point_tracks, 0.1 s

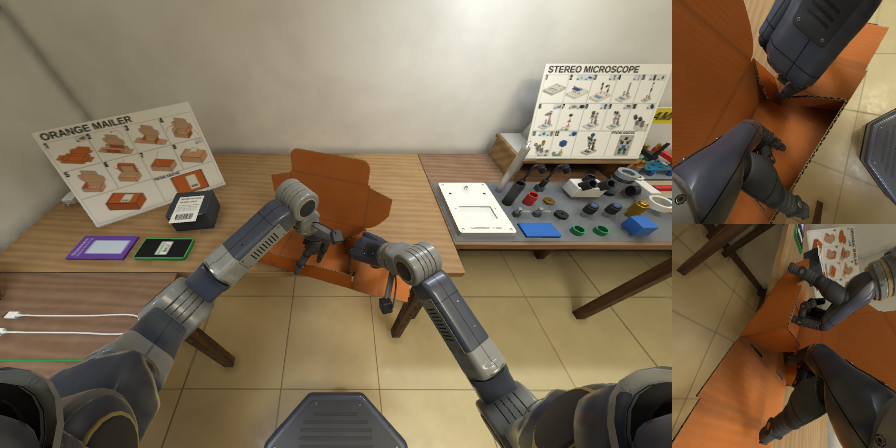R 93 95 684, 23 21 95, -90 -32 29, 69, tips 15 -11 123, 16 103 124, 6 43 74, -10 41 66, -22 39 60. L -66 106 666, -30 84 45, -57 22 -79, 58, tips 16 10 123, 14 -82 129, 7 -44 73, -9 -40 65, -21 -39 59. Base. Head 0 48. Camera 1361, 0 -67 -74
0: (362.8, 252.6, 0.569)
1: (383.0, 262.3, 0.671)
2: (353.3, 251.1, 0.696)
3: (0.015, -0.011, 0.123)
4: (0.016, 0.103, 0.124)
5: (0.006, 0.043, 0.074)
6: (-0.010, 0.041, 0.066)
7: (-0.022, 0.039, 0.060)
10: (323.4, 225.3, 0.612)
11: (301.5, 266.5, 0.635)
12: (319.9, 256.7, 0.697)
13: (0.016, 0.010, 0.123)
14: (0.014, -0.082, 0.129)
15: (0.007, -0.044, 0.073)
16: (-0.009, -0.040, 0.065)
17: (-0.021, -0.039, 0.059)
base: (0.000, 0.000, 0.000)
head: (-0.001, 0.838)

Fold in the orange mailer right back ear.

0: (357.3, 248.1, 0.588)
1: (378.4, 254.9, 0.691)
2: (349.0, 244.7, 0.715)
4: (0.016, 0.105, 0.124)
5: (0.006, 0.043, 0.075)
6: (-0.010, 0.041, 0.065)
7: (-0.021, 0.039, 0.060)
10: (324.3, 227.2, 0.618)
11: (301.4, 268.5, 0.637)
12: (320.8, 258.4, 0.704)
13: (0.015, 0.008, 0.124)
14: (0.015, -0.098, 0.126)
16: (-0.010, -0.040, 0.065)
17: (-0.021, -0.039, 0.058)
head: (0.001, 0.839)
